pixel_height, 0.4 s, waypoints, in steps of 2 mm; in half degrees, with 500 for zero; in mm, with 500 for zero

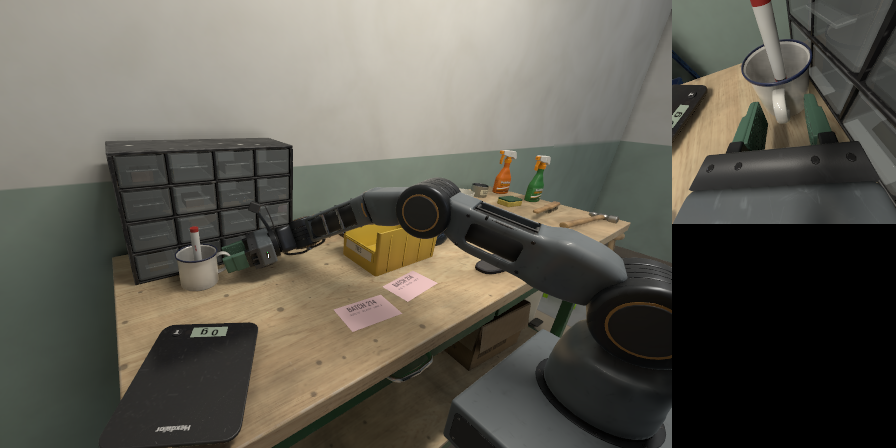R -234 365 649, -90 26 -34, -35 0 94, 47. Camera 1317, 2 38 93, 100 -5 0

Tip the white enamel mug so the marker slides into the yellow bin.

R226259474500500500500
